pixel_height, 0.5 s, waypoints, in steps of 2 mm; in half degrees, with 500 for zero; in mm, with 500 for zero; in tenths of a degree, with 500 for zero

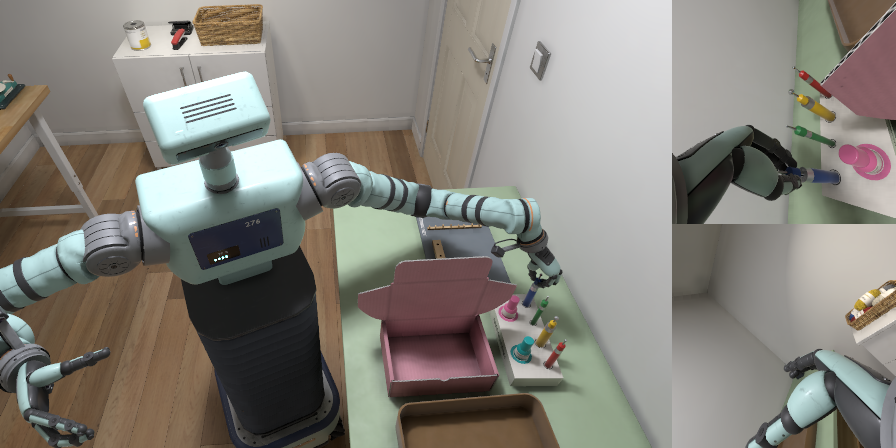R -319 535 231, 99 -10 10, 10 2 -99, 81, tips 13 -10 103, 18 89 104, 3 90 105. L 475 857 634, 12 98 19, -73 -4 68, 6, tips 13 -28 105, 20 -47 105, 6 -47 106. Base. Camera 1804, -1 72 70, 100 2 0

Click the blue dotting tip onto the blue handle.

R091390634 L537280471500500500494t500485495i498508497m499508496 B500500500
